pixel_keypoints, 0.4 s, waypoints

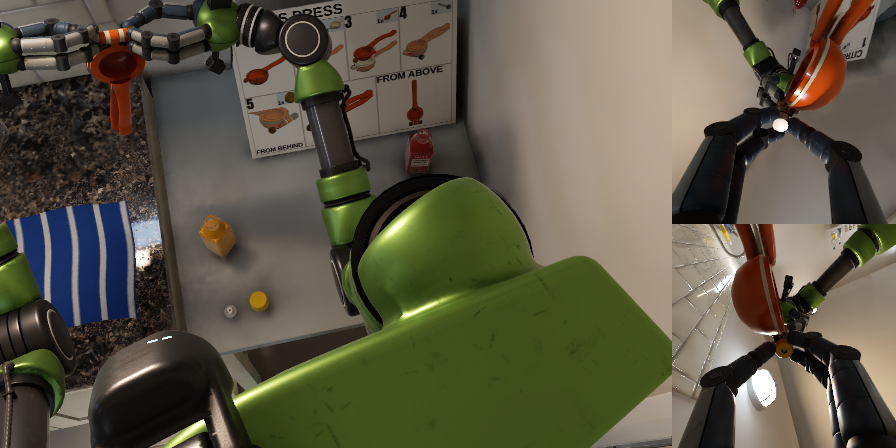R -273 -261 1003, -90 23 -38, 41 76 -51, 12, tips 0 -17 146, 12 12 146, -12 13 147. L -333 -251 979, 92 -21 33, -39 -57 72, 3, tips 0 11 144, 12 -13 146, -12 -6 146. Base. Camera 1347, 0 -33 -94

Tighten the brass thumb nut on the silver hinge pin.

R384198499299214500302215500t500516494i500492496m500489495 L156235498250210493253227504t500482491i500522489m500508496 B499500500
